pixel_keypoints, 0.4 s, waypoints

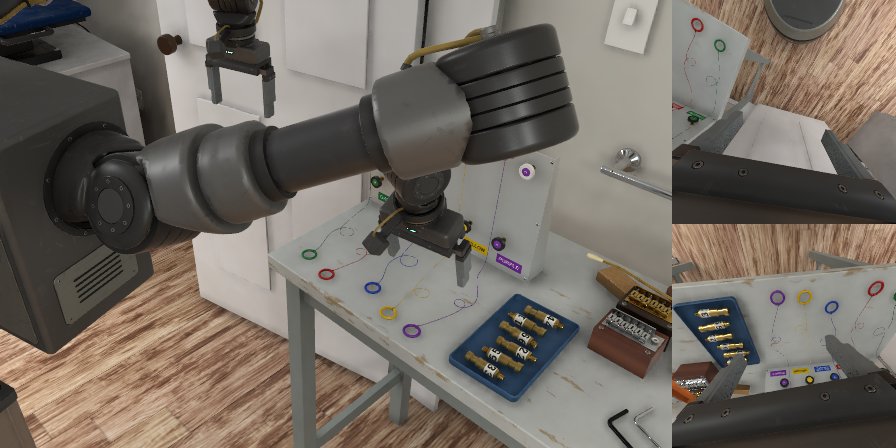R 139 58 978, 19 62 76, -80 -35 49, 110. L -176 -227 1210, -1 82 58, -87 -29 40, 110. Camera 739, 1 -82 -58

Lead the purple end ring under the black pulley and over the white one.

R583485505628582506555534506 L401226500
